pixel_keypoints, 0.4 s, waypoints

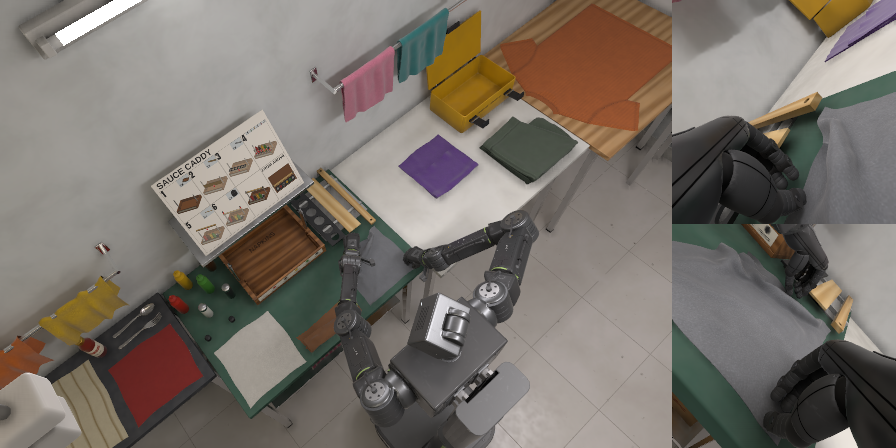R 291 157 1927, 7 45 89, -76 -55 34, 9, tips 13 28 104, 18 51 105, 4 50 105, -10 45 102, -23 47 92. L 82 77 1991, 10 14 98, 3 99 -15, 8, tips 14 -27 104, 18 -48 106, 3 -48 105, -10 -49 103, -24 -51 92. Base. Camera 1821, -10 -48 -87

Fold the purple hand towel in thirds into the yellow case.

R576540501578563500570555502t499498500i500499500m500500500r500499500l500500500 L514520501517533501516519502t497504502i500500500m500500499l500500500 B500500500
